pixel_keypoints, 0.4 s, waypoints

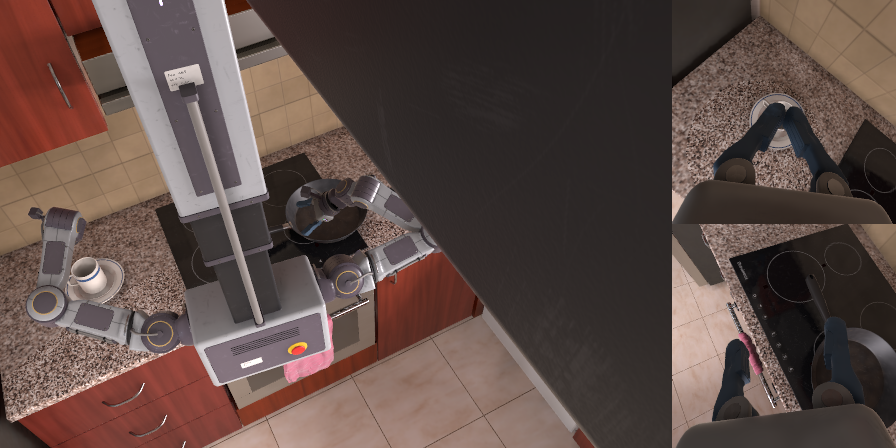R -91 -17 1690, -72 38 59, -18 -91 36, 72. L -773 30 1654, -58 11 81, 58 -64 51, 0. Base. Camera 1536, -6 -64 -77

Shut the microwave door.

R497463500470512500465468500 L232508501 B513440449
